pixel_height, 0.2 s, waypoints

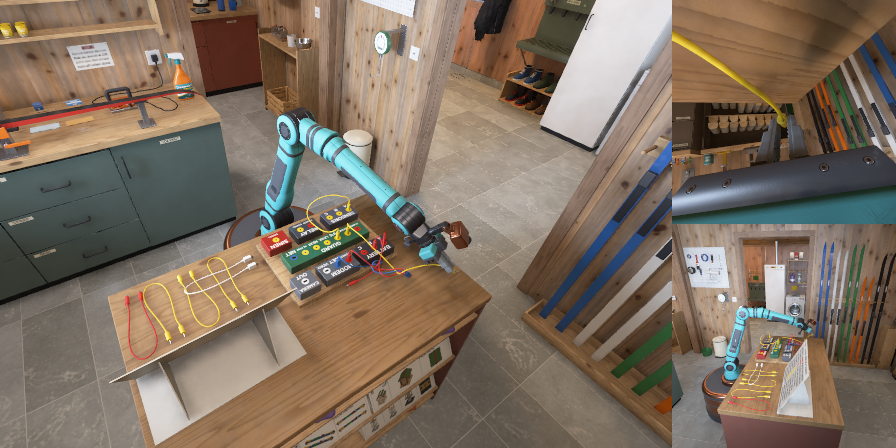R 415 887 779, 69 66 -31, 41 0 91, 12. Base. Camera 979, 3 67 74, 100 -4 0

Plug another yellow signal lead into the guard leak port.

R456253148499501500488 B500500500
